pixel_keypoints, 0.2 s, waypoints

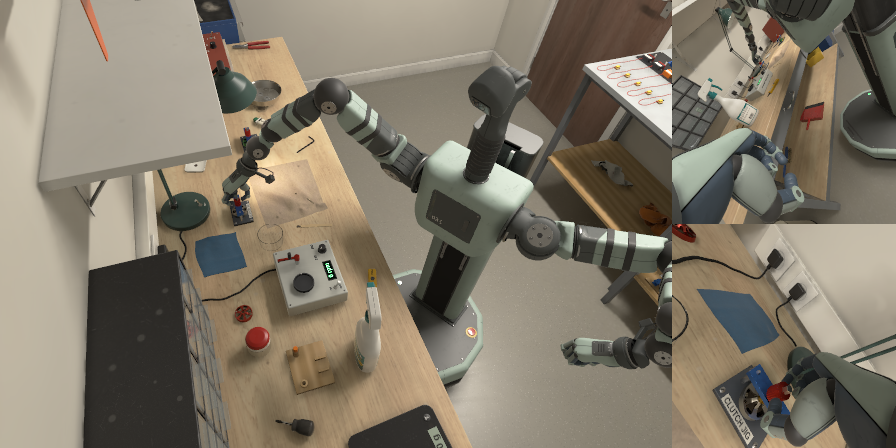R -311 -70 1393, -2 61 79, -88 36 -30, 11, tips 16 23 90, 15 56 92, 6 38 59, -9 35 53. L 564 319 1035, -2 61 79, 94 29 -20, 6, tips 14 -26 90, 15 -53 92, 5 -36 63, -9 -34 56. Base. Camera 1115, 2 -62 -79

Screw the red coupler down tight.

R395426500404464499398467501t488502500i511496500m500500499r500500500 L762669500740702501733698499t500500500i500500500m500500499r500500500 B500500500
